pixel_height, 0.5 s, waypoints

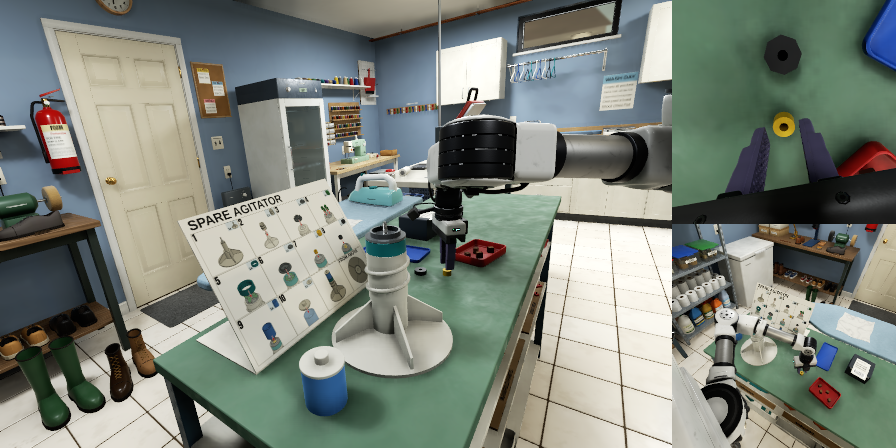R 256 367 797, -1 100 1, -3 -1 100, 30. Base. Camera 403, -3 29 96, 100 9 0

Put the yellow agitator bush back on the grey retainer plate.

R446266023 B500500500
